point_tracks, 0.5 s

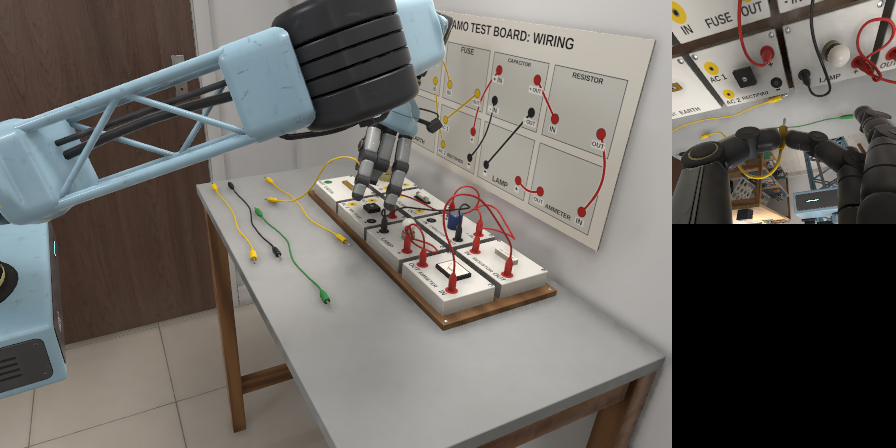R 55 -86 971, -35 88 31, 15 38 -91, 4, tips 0 -16 159, 30 95 176, 0 11 160, -30 95 176. Camera 503, 0 -89 -46
0: (387.6, 118.0, 0.933)
1: (362.4, 175.9, 0.982)
2: (364.9, 179.6, 0.960)
3: (0.000, -0.016, 0.159)
4: (0.030, 0.095, 0.176)
5: (0.000, 0.011, 0.160)
6: (-0.030, 0.095, 0.176)

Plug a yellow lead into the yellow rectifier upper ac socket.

0: (396.8, 85.7, 0.940)
1: (371.0, 142.9, 0.998)
2: (370.9, 145.7, 0.979)
3: (0.000, -0.005, 0.152)
5: (0.000, -0.006, 0.150)
6: (-0.030, 0.094, 0.176)
